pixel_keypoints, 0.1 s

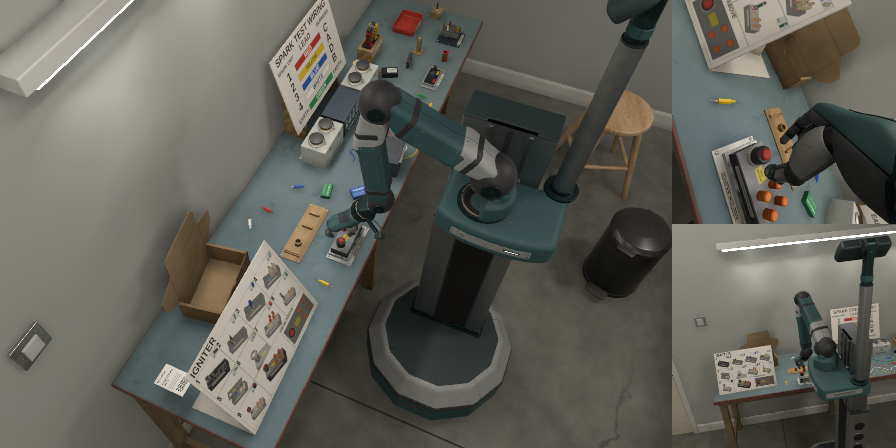R 15 32 1813, 2 38 93, -100 6 -1, 24, tips 15 20 124, 15 74 125, 6 44 74. Base. Camera 1614, 0 -57 -82

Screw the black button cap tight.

R505503508512518510496522508t500499500i500500501m500500500 B500500500
